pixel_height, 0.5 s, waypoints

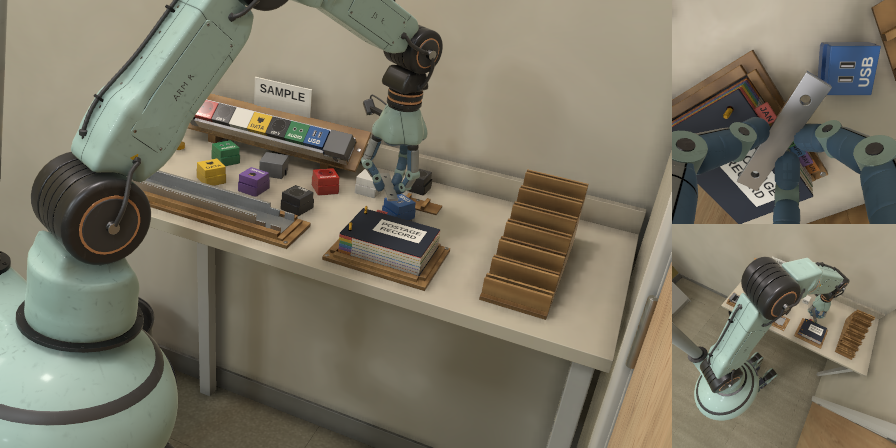R 144 597 1210, -3 100 0, 99 3 10, 18, tips 0 -20 147, 12 10 145, -12 10 145. Base. Camera 698, 4 49 87, 100 -7 0

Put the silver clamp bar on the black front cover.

R372205088499559500485t500508496i496495497m503494498 B500500500
